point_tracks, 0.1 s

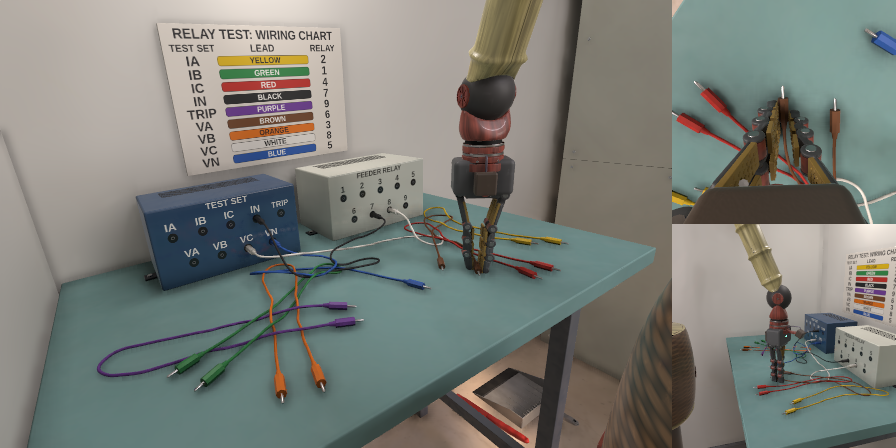R 251 61 663, 7 95 32, -98 0 20, 11. Base. Camera 309, -7 -94 -32
0: (479.3, 192.1, 0.624)
1: (484.6, 257.5, 0.659)
2: (466.5, 257.2, 0.666)
base: (0.000, 0.000, 0.000)

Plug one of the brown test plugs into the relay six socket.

0: (478.6, 189.3, 0.624)
1: (480.8, 254.9, 0.660)
2: (469.0, 254.7, 0.664)
